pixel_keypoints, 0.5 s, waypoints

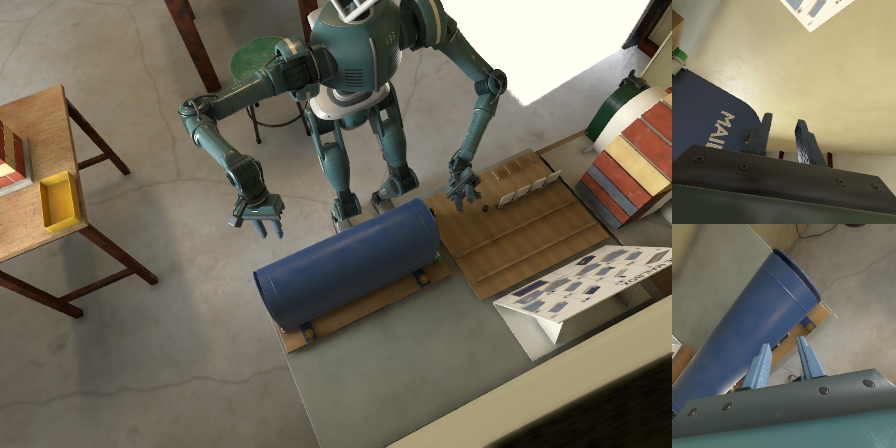R -170 24 1097, 20 68 70, -96 0 28, 36. L 388 -62 1256, -16 62 -77, 50 -62 -61, 33. Base. Camera 2023, -9 -48 -87

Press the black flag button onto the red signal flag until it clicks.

L618433510642460524626474508 B500500500
